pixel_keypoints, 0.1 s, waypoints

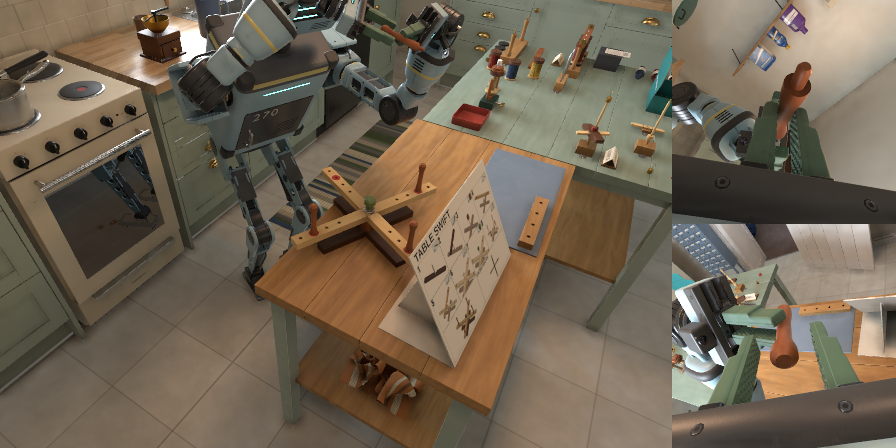R 123 -440 1015, 90 33 29, -14 84 -52, 45. L 157 -436 1032, -63 46 -62, 42 -47 -78, 13. Base. Camera 1661, 3 -75 -67

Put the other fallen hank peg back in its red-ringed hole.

R506176500 L592206500569214503563226497 B500500500
